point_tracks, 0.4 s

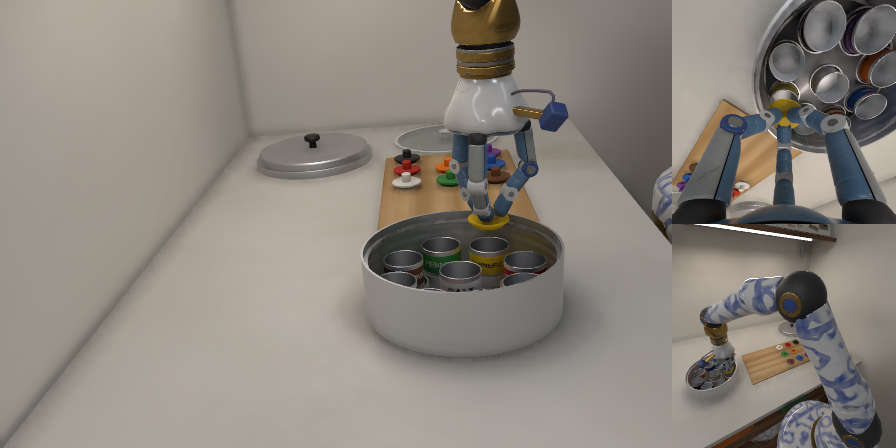R 172 -21 805, 11 92 37, -99 13 -4, 8, tips 0 -11 146, 10 6 146, -11 7 146. Base. Camera 388, -10 -92 -37
0: (485.5, 99.5, 0.760)
1: (500.9, 203.1, 0.806)
2: (476.0, 206.3, 0.805)
3: (0.000, -0.011, 0.146)
4: (0.010, 0.006, 0.146)
5: (-0.011, 0.007, 0.146)
base: (0.000, 0.000, 0.000)

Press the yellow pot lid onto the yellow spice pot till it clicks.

0: (486.2, 128.0, 0.773)
1: (497.7, 229.0, 0.818)
2: (480.5, 231.2, 0.817)
3: (0.000, 0.003, 0.139)
4: (-0.007, -0.004, 0.134)
5: (0.008, -0.004, 0.134)
